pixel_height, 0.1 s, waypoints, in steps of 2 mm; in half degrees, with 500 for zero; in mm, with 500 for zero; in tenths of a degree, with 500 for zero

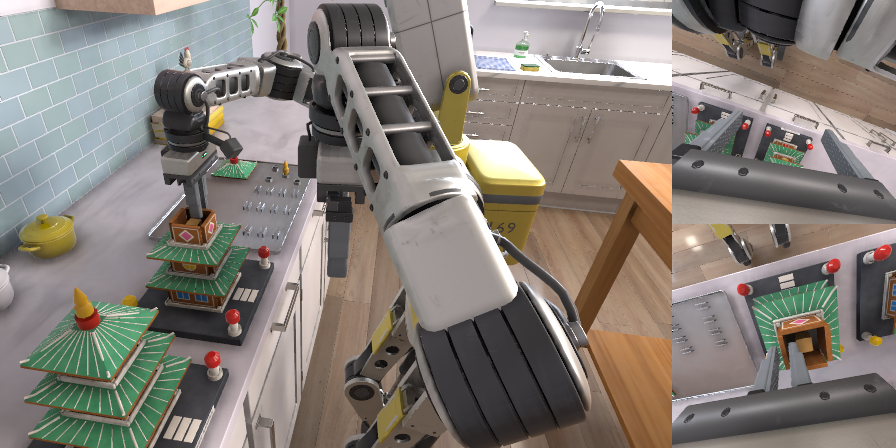R -232 411 664, 0 100 0, -15 0 -99, 15. L 13 283 410, 0 100 0, -2 0 -100, 110. Base. Camera 1516, 2 55 84, 100 -4 0

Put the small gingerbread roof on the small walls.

R198187566 B500500500
